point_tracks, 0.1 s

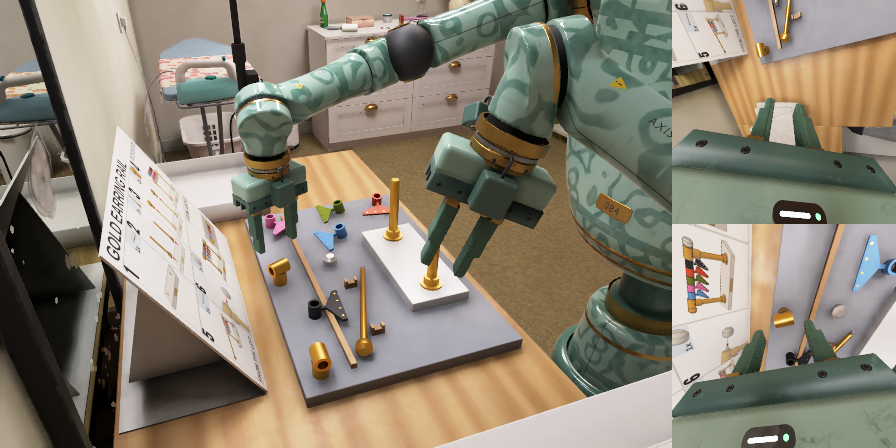R -100 23 824, 2 86 51, 75 -35 56, 53. L 116 36 530, -32 82 48, 94 35 4, 27. Base. Camera 1387, -2 -86 -51
0: (267.8, 170.3, 0.763)
1: (255.8, 245.0, 0.804)
2: (292.2, 228.7, 0.845)
10: (498.8, 157.2, 0.472)
11: (465.0, 264.2, 0.531)
12: (424.2, 248.9, 0.529)
base: (0.000, 0.000, 0.000)

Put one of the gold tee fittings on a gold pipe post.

0: (268.5, 170.6, 0.763)
1: (256.1, 245.2, 0.804)
2: (292.5, 228.9, 0.845)
10: (498.7, 157.1, 0.472)
11: (465.1, 264.1, 0.531)
12: (424.3, 249.0, 0.529)
